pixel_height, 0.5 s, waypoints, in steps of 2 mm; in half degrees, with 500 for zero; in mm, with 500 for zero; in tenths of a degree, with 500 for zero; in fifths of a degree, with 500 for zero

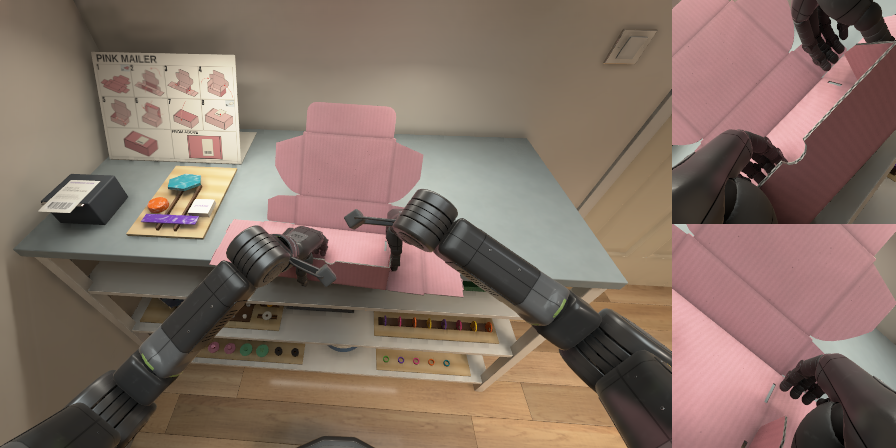R 121 507 409, -1 100 -1, 9 1 100, 69, tips 13 5 124, 21 88 125, 4 88 125, -13 89 122, -27 87 110. L -50 538 389, 6 99 12, -39 13 -91, 65, tips 15 -5 124, 21 -86 125, 4 -84 124, -12 -81 122, -28 -83 109. Base. Head 2 45. Camera 1409, 0 72 69, 100 0 0

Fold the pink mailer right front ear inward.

R363251451500507500498t503502500i500500500m500500500r500499500l499504499 L312269429495500502499t500498500i501500501m500500501l500500500 B500500500 E499499
